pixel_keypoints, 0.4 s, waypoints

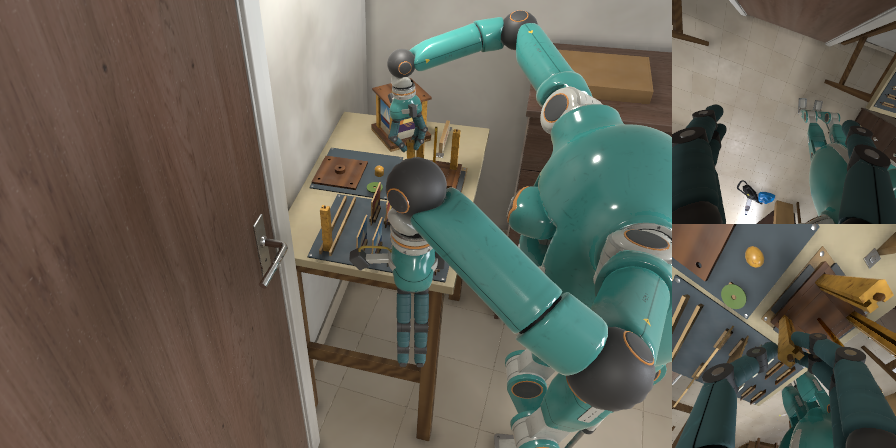R 199 -216 1689, 14 81 58, 88 -37 30, 14, tips 0 -15 145, 12 16 146, -12 16 147. L 108 131 892, 5 74 67, 7 -67 74, 126, tips 0 75 145, 12 -74 147, -12 -74 147. Base. Camera 1111, -5 -75 -66

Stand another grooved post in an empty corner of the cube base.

R574332490572391497577387495t500511496i500492498m500490496 L575545500 B500500500
